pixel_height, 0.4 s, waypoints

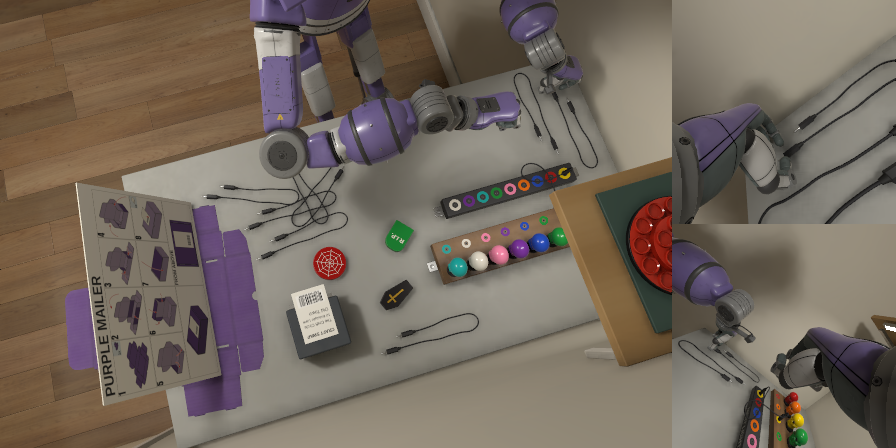R 369 966 451, 51 85 -7, 83 -48 27, 0, tips 35 65 102, 20 42 63, 6 40 64, -10 38 59. L 578 1171 643, 0 100 0, -98 0 -22, 10, tips 18 -29 106, 17 -65 108, 7 -44 74, -10 -40 66. Base. Camera 1181, 1 97 23, 100 -1 0

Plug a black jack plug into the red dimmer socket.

R505123215t500501500i501500500m500499501r500500500 L550093000500500501499t500500500i500500500m500500500r500501499 B500500500
